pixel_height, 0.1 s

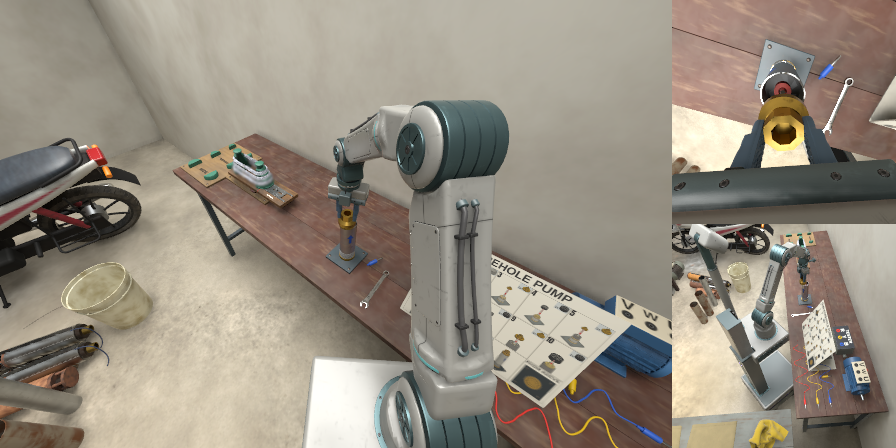R 36 546 552, 0 100 -1, 95 0 -30, 39. Base. Camera 793, 0 73 69, 100 0 0

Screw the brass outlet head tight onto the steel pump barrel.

R347212246500500500490 B500500500
